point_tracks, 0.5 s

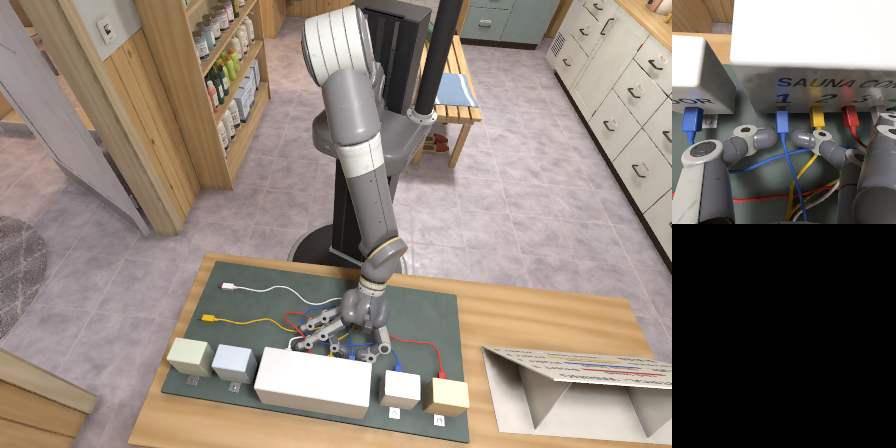R 36 311 817, -24 94 26, -97 -25 4, 16, tips 0 -20 158, 30 122 160, 0 19 160, -30 129 153. Base. Camera 886, 4 -63 -78
0: (363.3, 310.5, 0.786)
1: (357.6, 356.9, 0.817)
2: (343.0, 352.8, 0.818)
3: (0.000, -0.020, 0.158)
4: (0.030, 0.122, 0.160)
5: (0.000, 0.019, 0.160)
6: (-0.030, 0.129, 0.153)
base: (0.000, 0.000, 0.000)

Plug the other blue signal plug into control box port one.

0: (362.6, 307.6, 0.792)
1: (357.3, 353.7, 0.823)
2: (342.9, 350.0, 0.824)
4: (0.030, 0.126, 0.155)
5: (0.000, 0.019, 0.161)
